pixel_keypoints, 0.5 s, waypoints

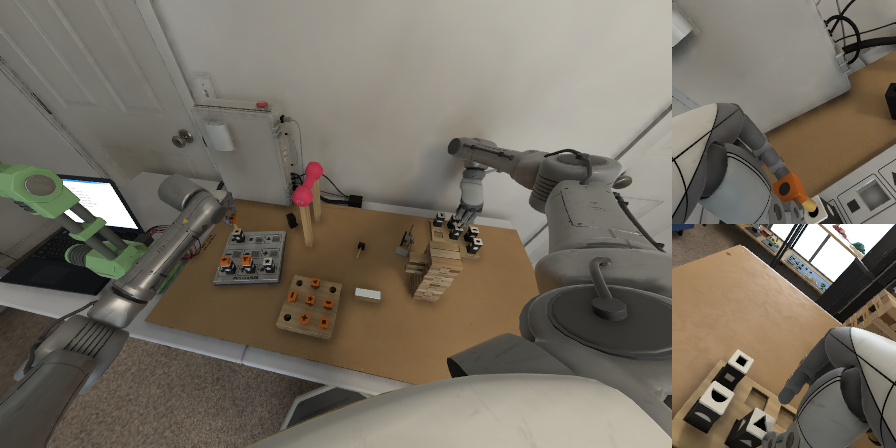R 453 -14 801, -1 67 74, -22 72 -66, 17, tips 15 27 134, 16 75 136, 7 47 80, -11 43 71. L -356 -17 764, 0 66 75, 4 75 -66, 9, tips 16 -33 134, 17 -68 135, 7 -48 68, -11 -46 60. Base. Head -18 48. Camera 697, 0 -67 -75

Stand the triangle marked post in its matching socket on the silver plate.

R639459515623489518624503510t499500500i500500500m500500500r500500500 L382451499394494503396488494t502483494i503516494m500500500r500500500 B500500500
